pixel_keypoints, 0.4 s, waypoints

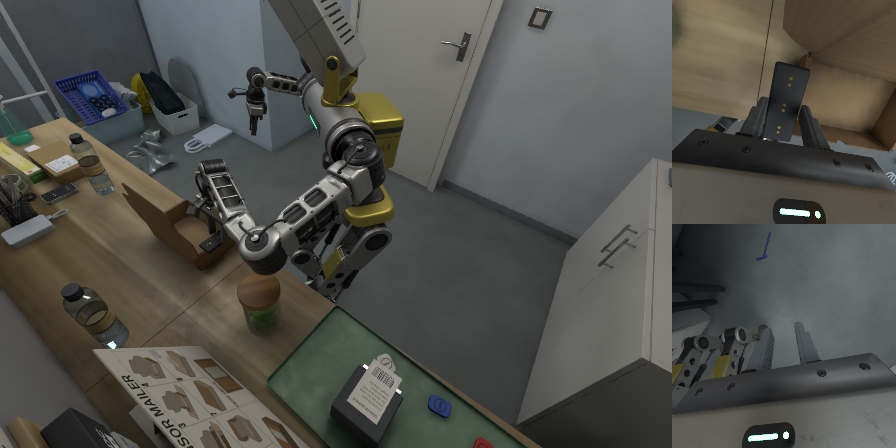R -336 -381 1325, -23 71 67, -31 -70 64, 30. L -343 30 956, -16 78 60, -81 -45 38, 44. Base. Camera 1602, 7 -69 -72

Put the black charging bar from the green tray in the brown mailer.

R419316500418363500416354500 L361454541359497535370509540 B500500500
